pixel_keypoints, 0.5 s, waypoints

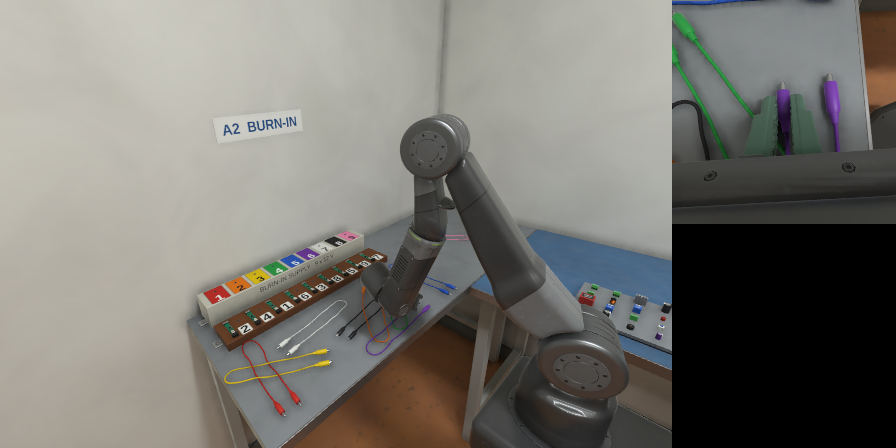R 229 235 916, 54 42 73, 71 23 -67, 11. Base. Camera 1406, -7 -92 -39

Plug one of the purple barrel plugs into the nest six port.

R539565498546591498550597506 B500500500
